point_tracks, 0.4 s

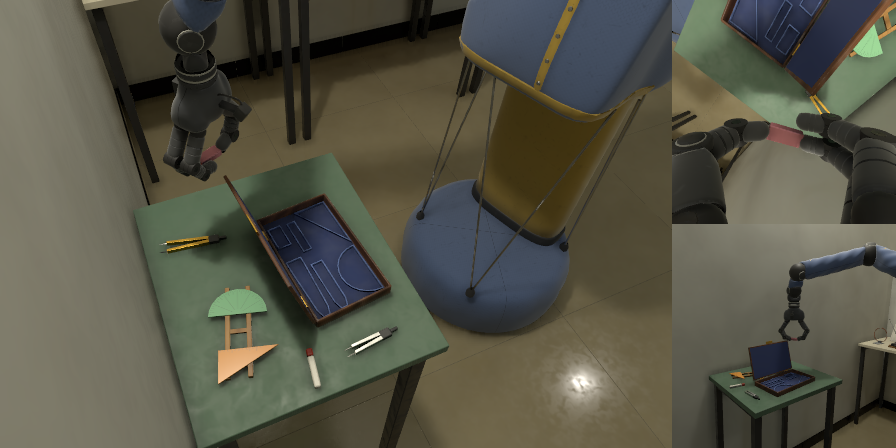R -214 -114 959, -5 59 81, -49 69 -53, 33, tips 0 -29 159, 15 23 158, -15 30 160. Camera 844, 2 -62 -78
0: (202.2, 105.3, 0.862)
1: (221.1, 148.1, 0.973)
2: (202.6, 167.3, 0.945)
3: (0.000, -0.029, 0.159)
4: (0.015, 0.023, 0.158)
5: (-0.015, 0.030, 0.160)

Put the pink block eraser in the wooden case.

0: (233.9, 96.1, 0.833)
1: (241.6, 140.2, 0.943)
2: (239.4, 157.4, 0.922)
3: (0.000, -0.023, 0.156)
5: (-0.015, 0.022, 0.157)
